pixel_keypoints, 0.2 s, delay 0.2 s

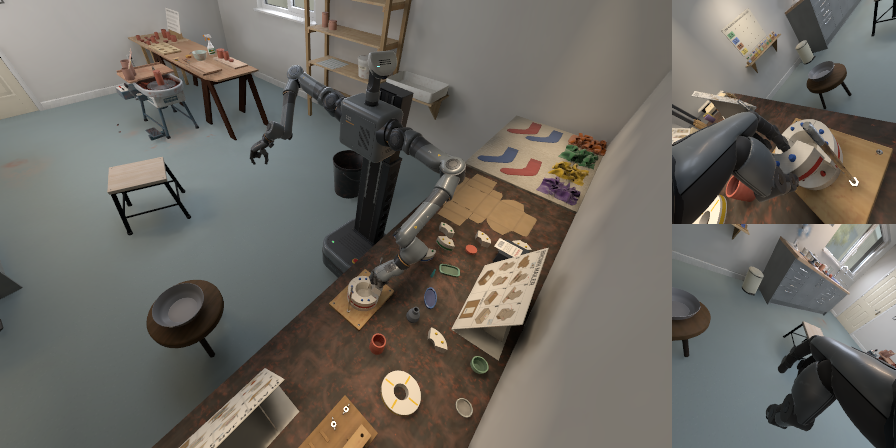R -431 -354 1590, -3 70 72, -100 -7 2, 31, tips 17 14 123, 26 78 125, 6 43 75, -13 40 67. L 176 238 1146, -7 69 72, 94 -20 29, 16, tips 16 -23 123, 25 -67 125, 6 -45 63, -14 -43 56. Base. Camera 1859, 4 -69 -72

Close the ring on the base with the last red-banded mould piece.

R420377500429406500418405500t500500500i500501500m500500500r500500499 L546562509543586506539588510t504478494i498521492m500500500r500501501 B500500500
